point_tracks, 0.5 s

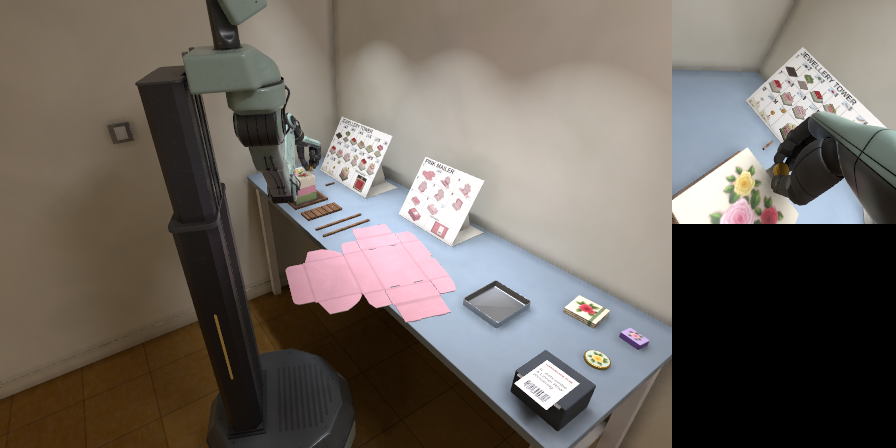R -120 -266 1803, 8 86 50, 65 -43 62, 15, tips 19 37 148, 31 72 149, 8 72 150, -14 51 68. Base. Camera 824, -5 -86 -50
0: (305.6, 139.1, 1.743)
1: (306.0, 165.9, 1.792)
2: (311.4, 163.3, 1.814)
3: (0.019, 0.037, 0.148)
4: (0.031, 0.072, 0.149)
5: (0.008, 0.072, 0.150)
6: (-0.014, 0.051, 0.068)
base: (0.000, 0.000, 0.000)

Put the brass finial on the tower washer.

0: (305.8, 138.8, 1.748)
1: (306.4, 164.8, 1.804)
2: (310.9, 164.3, 1.806)
3: (0.021, 0.053, 0.144)
4: (0.029, 0.065, 0.148)
5: (0.008, 0.064, 0.147)
6: (-0.013, 0.051, 0.068)
